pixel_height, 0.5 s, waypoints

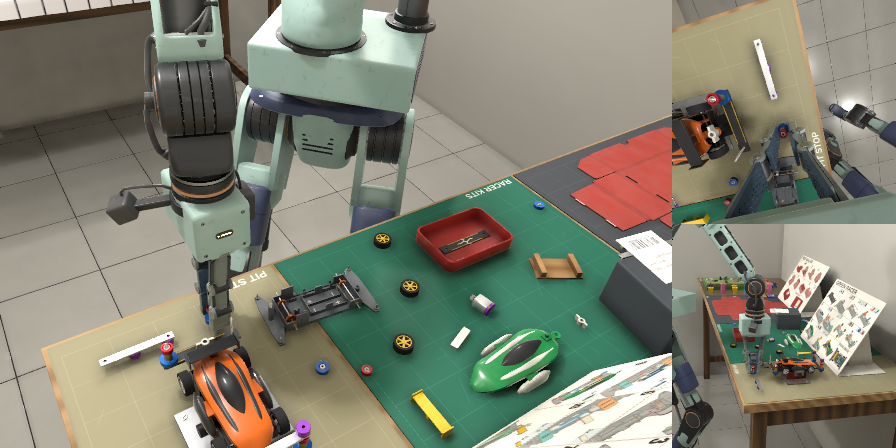R -112 544 485, 0 100 0, -53 0 85, 18. Base. Camera 576, 4 64 77, 100 -6 0

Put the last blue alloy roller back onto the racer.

R217277099500500500482 B500500500
